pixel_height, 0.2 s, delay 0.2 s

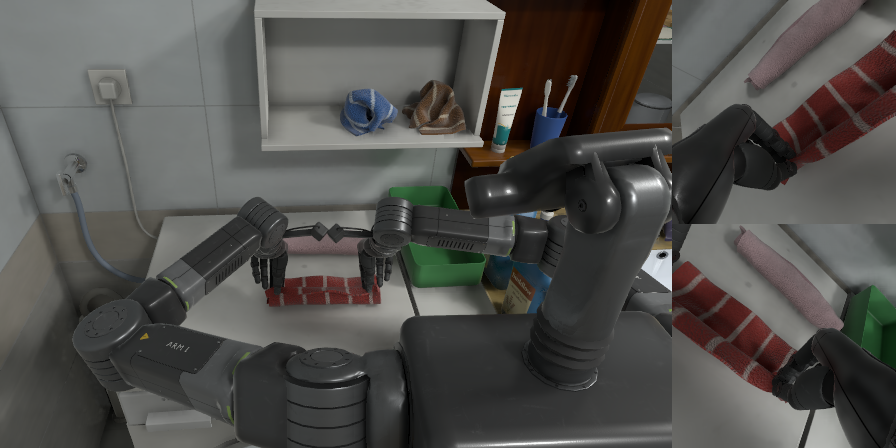R 89 720 800, 1 99 -16, -15 16 97, 0, tips 14 40 125, 19 48 125, 4 55 126, -12 47 121, -27 49 110. L -99 722 792, 1 98 -17, 2 -17 -98, 0, tips 14 -36 125, 19 -52 126, 4 -51 125, -13 -47 121, -28 -49 110. Base. Camera 786, 2 58 82, 100 -3 0

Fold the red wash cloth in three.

R365273064484500499500t504525490i500489496m500492497r500500500l500500500 L278274062484500499499t504473489i500516494m501506497r500500500l500500500 B500500500
